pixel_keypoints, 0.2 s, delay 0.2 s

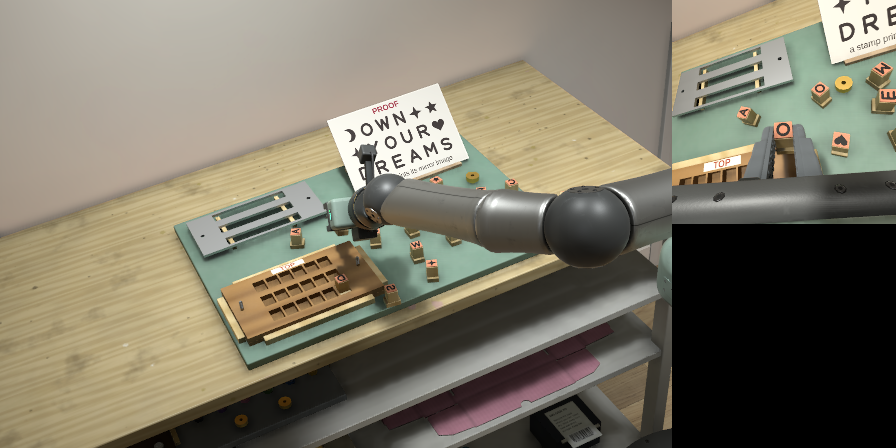R 12 -6 1660, -30 14 94, 94 -11 31, 17. Base. Camera 1107, -12 -78 -61

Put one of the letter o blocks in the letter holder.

R495529482471532486481527483 B500500500
